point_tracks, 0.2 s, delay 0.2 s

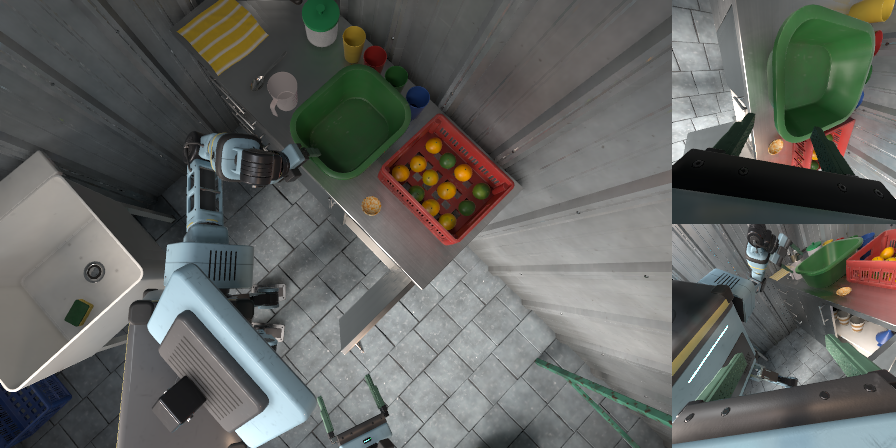R 22 386 793, -39 -76 51, 92 -29 27, 110. L -86 -171 945, 44 -21 87, 74 -47 -48, 78. Camera 2016, 0 -13 -99
0: (367.5, 447.0, 0.732)
1: (318.3, 402.2, 0.775)
2: (369.5, 378.3, 0.811)
10: (278.6, 163.5, 0.840)
11: (316.5, 150.5, 0.922)
12: (291.9, 170.5, 0.969)

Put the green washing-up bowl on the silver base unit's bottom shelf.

0: (367.5, 447.2, 0.731)
1: (318.3, 402.3, 0.775)
2: (369.5, 378.5, 0.810)
10: (282.9, 157.1, 0.862)
11: (314.0, 143.4, 0.954)
12: (292.7, 168.7, 0.991)
